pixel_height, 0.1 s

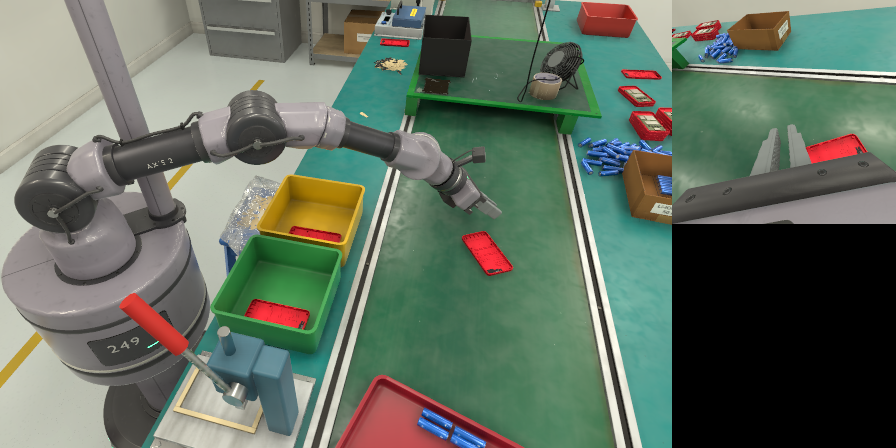R 347 661 749, 74 66 14, 19 0 -98, 14. Camera 736, -1 68 73, 100 1 0

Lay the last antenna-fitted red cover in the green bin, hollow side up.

R492209074501499498500
